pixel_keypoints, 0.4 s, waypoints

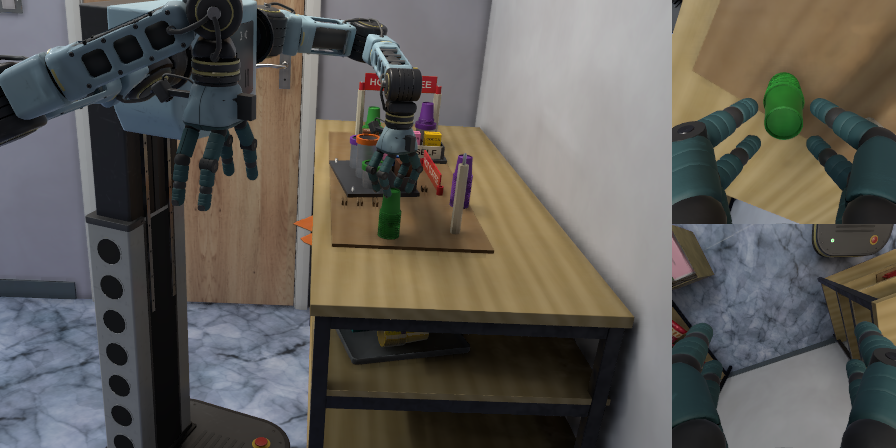R -157 -55 916, -6 92 39, 35 -34 87, 112, tips 19 -66 131, 19 66 131, -19 66 131, -19 -66 131. L 123 -81 1496, -6 92 39, 81 -18 55, 41, tips 19 29 131, 19 -29 131, -19 -29 131, -19 29 131. Base. Camera 619, 6 -92 -39

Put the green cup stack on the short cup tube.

R380303500355460500404416500t500500500i500500500m500500500r500500500 L559388509563464508545470511t500496499i500507499m500507499r500493499 B500500500
